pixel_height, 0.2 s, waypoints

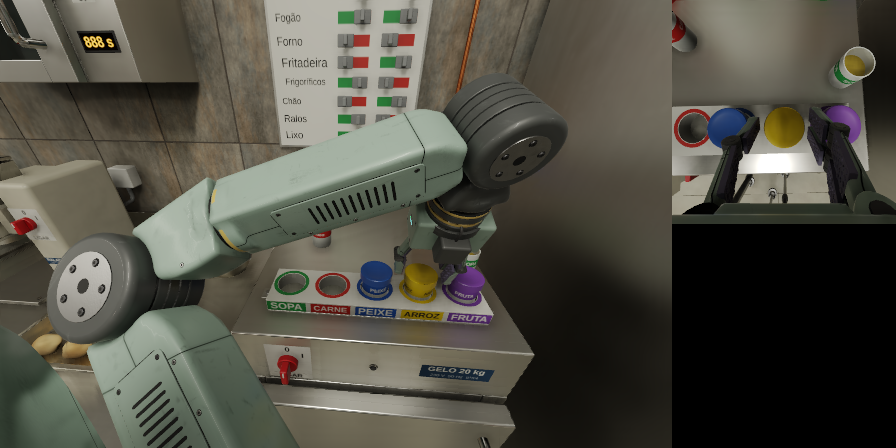R 141 261 314, 4 91 41, 99 0 -11, 62. Base. Camera 343, 0 50 87, 100 0 0

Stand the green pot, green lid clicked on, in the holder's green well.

R426248102500501500507 B500500500
